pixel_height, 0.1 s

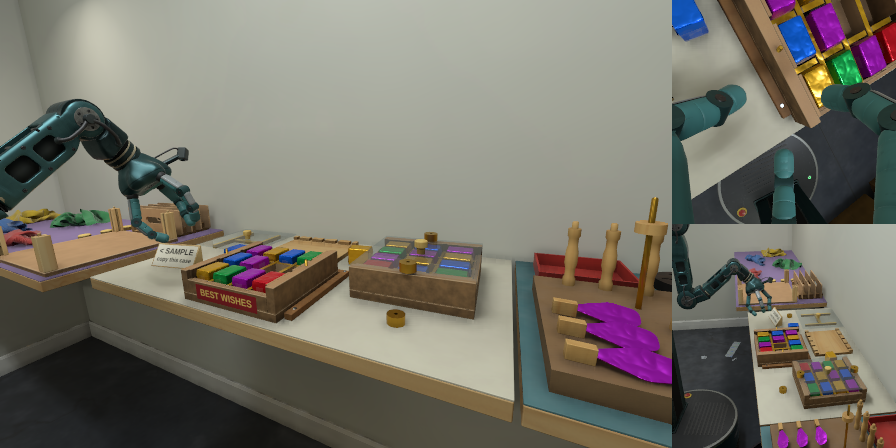R -325 122 631, 52 85 3, 11 -3 -99, 68, tips 0 -42 152, 36 21 153, -37 21 152. Base. Camera 261, -1 21 98, 100 4 0

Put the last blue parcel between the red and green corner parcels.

R180222140500500500499t500499500i500499500m499500500 B544502560
